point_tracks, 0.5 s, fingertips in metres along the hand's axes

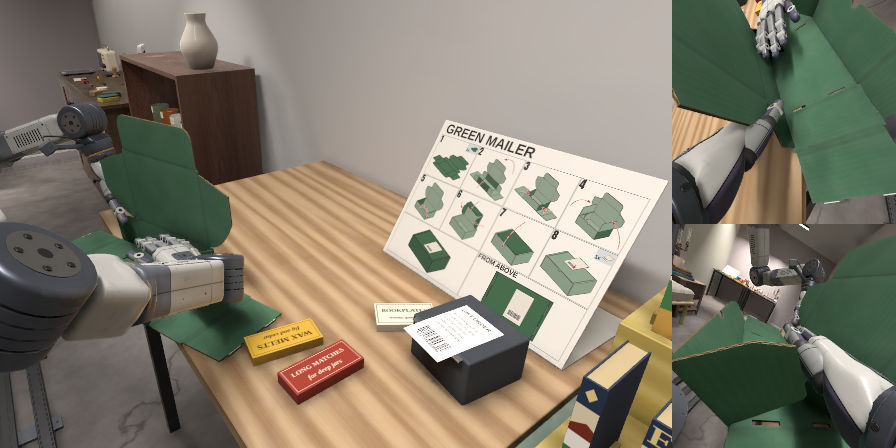R -325 120 851, -46 61 64, -48 -78 39, 28, tips 55 104 75, 27 143 97, 4 150 106, -18 145 97, -39 122 86. L -485 -8 1027, -24 83 51, -90 -39 22, 29, tips 54 -104 74, 28 -143 97, 5 -153 102, -18 -145 97, -39 -122 85. Base. Camera 1293, 0 -90 -44
0: (174.1, 251.0, 0.774)
1: (162.9, 299.3, 0.842)
2: (154.2, 277.5, 0.861)
3 thumb: (0.055, 0.104, 0.075)
4 index: (0.027, 0.143, 0.097)
5 middle: (0.004, 0.150, 0.106)
6 ring: (-0.018, 0.145, 0.097)
7 little: (-0.039, 0.122, 0.086)
10: (116.3, 171.7, 0.966)
11: (107.8, 215.4, 1.032)
12: (125.4, 223.9, 1.021)
13 thumb: (0.054, -0.104, 0.074)
14 index: (0.028, -0.143, 0.097)
15 middle: (0.005, -0.153, 0.102)
16 ring: (-0.018, -0.145, 0.097)
17 little: (-0.039, -0.122, 0.085)
base: (0.000, 0.000, 0.000)

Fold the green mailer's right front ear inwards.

0: (174.2, 253.1, 0.779)
1: (162.1, 301.7, 0.844)
2: (153.5, 280.0, 0.864)
4 index: (0.028, 0.143, 0.098)
5 middle: (0.004, 0.153, 0.102)
7 little: (-0.042, 0.125, 0.083)
10: (112.3, 164.4, 1.010)
11: (110.9, 205.1, 1.087)
12: (122.6, 214.7, 1.066)
13 thumb: (0.055, -0.104, 0.074)
14 index: (0.029, -0.142, 0.098)
16 ring: (-0.018, -0.144, 0.097)
17 little: (-0.039, -0.123, 0.085)
